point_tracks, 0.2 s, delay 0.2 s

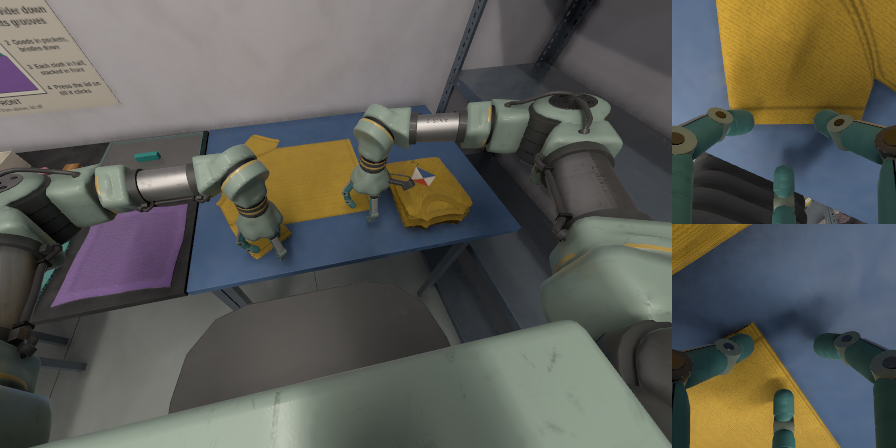R 81 -47 672, 0 57 82, -74 55 -39, 53, tips 0 -35 147, 30 17 147, -30 17 147. L -161 53 602, 0 58 82, 28 -78 56, 53, tips 0 35 147, 30 -17 146, -30 -17 146. Base. Head -12 54. Camera 551, 0 -58 -82
0: (369.8, 173.6, 0.574)
1: (373.5, 199.2, 0.686)
2: (355.1, 213.1, 0.658)
3: (0.000, -0.035, 0.147)
4: (0.030, 0.017, 0.147)
5: (-0.030, 0.017, 0.147)
10: (256.9, 215.0, 0.504)
11: (275.6, 232.6, 0.622)
12: (262.9, 257.4, 0.582)
13: (0.000, 0.035, 0.147)
14: (0.030, -0.017, 0.146)
15: (-0.030, -0.017, 0.146)
base: (0.000, 0.000, 0.000)
head: (-0.202, 0.950)

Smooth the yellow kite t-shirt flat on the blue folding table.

0: (368.8, 175.1, 0.578)
1: (373.0, 200.3, 0.690)
2: (354.7, 214.2, 0.662)
10: (257.6, 216.3, 0.508)
11: (276.1, 233.3, 0.627)
12: (263.4, 258.2, 0.586)
14: (0.030, -0.018, 0.146)
15: (-0.030, -0.018, 0.146)
head: (-0.204, 0.950)
